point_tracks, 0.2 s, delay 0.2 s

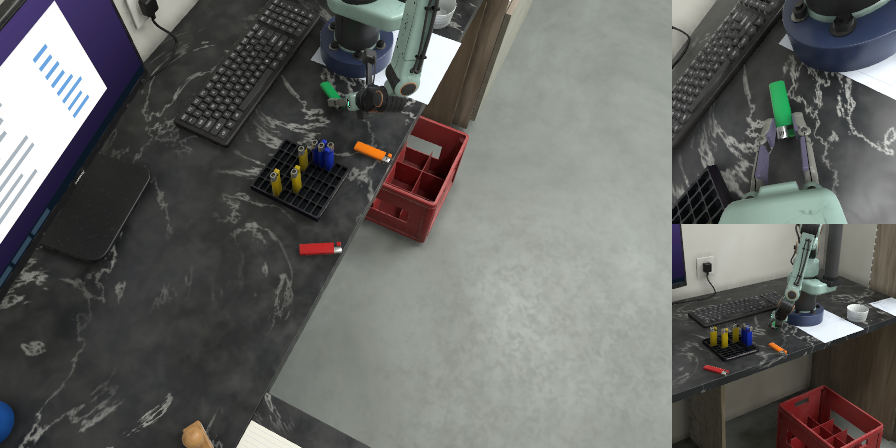R 9 -268 1226, -45 -18 87, 87 -31 38, 22. Camera 991, 0 -47 -88
0: (367.1, 99.0, 1.121)
1: (330.9, 101.8, 1.218)
2: (347.7, 97.4, 1.234)

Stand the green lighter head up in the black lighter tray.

0: (396.7, 107.2, 1.060)
1: (357.3, 110.2, 1.157)
2: (365.2, 115.0, 1.168)
